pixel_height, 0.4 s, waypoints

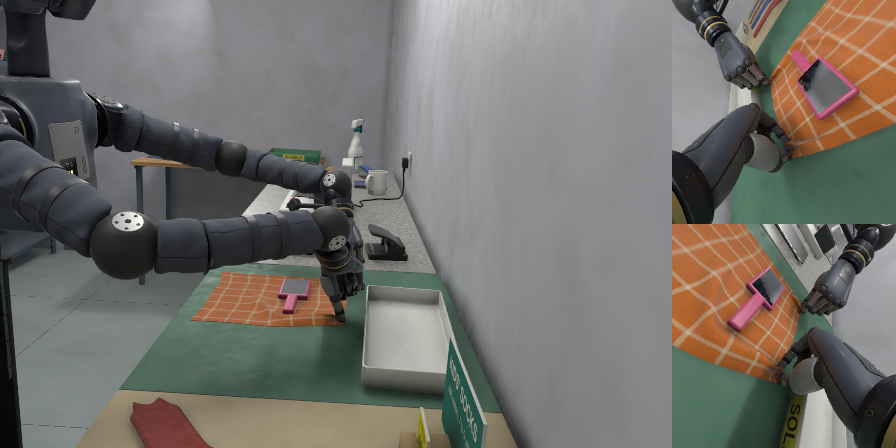R 30 421 1031, 21 98 2, 3 -3 100, 0, tips 13 37 123, 17 54 124, 7 44 68, -10 41 60, -22 40 55. L 37 421 1216, 21 98 -2, 1 2 100, 0, tips 15 -37 123, 16 -57 124, 6 -44 67, -10 -41 60, -22 -41 54. Base. Camera 435, 1 23 97, 100 -5 0

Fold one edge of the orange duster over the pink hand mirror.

R339316007500500501500t503508498i501493498m500501496r500502496l500501498 L343281012500500500500t501493498i501506498m500500496r500499497l500499498 B500500500
